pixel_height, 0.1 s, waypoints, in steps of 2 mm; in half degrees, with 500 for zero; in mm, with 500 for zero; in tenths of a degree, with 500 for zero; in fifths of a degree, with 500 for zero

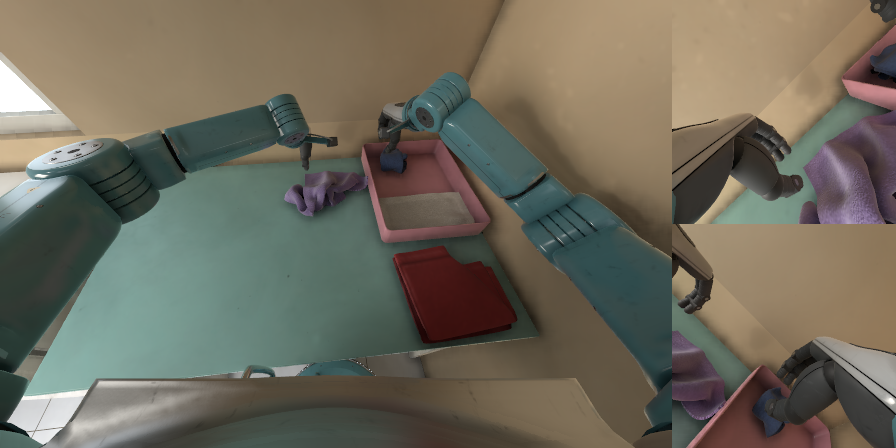R 132 359 517, -4 98 21, -18 -21 96, 33, tips 15 23 124, 21 72 125, 4 71 125. L -84 414 513, 0 100 8, 7 8 -99, 33, tips 15 -23 124, 21 -71 125, 4 -71 125. Base. Head 0 55. Camera 1333, 0 82 57, 100 0 0

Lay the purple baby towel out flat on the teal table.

R386141486500499500501t500500500i500500500m500500500 L313167429485504499501t500500500i500500500m500500500 B500500500 E498498
